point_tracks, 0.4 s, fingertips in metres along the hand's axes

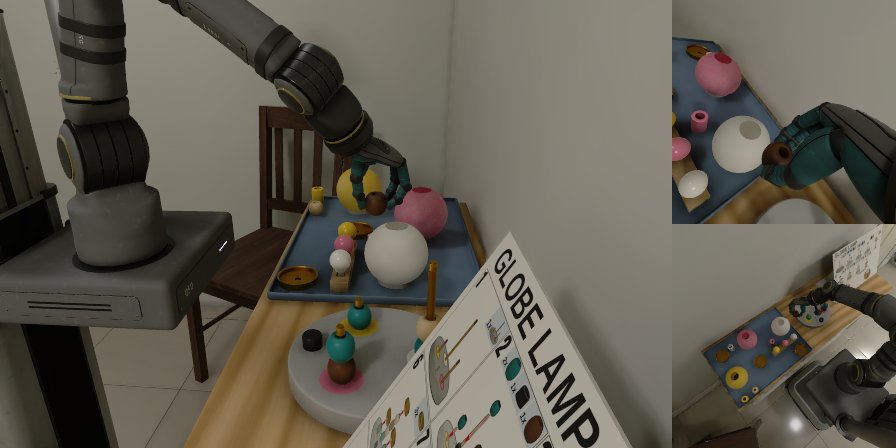R 58 -34 715, -5 81 59, 96 -13 25, 25, tips 13 20 104, 18 57 105, 4 58 105. Base. Camera 410, -3 -93 -38
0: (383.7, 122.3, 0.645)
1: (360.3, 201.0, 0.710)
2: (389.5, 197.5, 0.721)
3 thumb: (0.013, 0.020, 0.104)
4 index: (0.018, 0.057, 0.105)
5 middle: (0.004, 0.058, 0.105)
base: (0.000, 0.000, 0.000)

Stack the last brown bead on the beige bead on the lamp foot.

0: (410.8, 115.7, 0.539)
1: (392.5, 206.8, 0.610)
2: (417.0, 206.3, 0.609)
3 thumb: (0.014, 0.036, 0.100)
4 index: (0.017, 0.046, 0.102)
5 middle: (0.004, 0.051, 0.103)
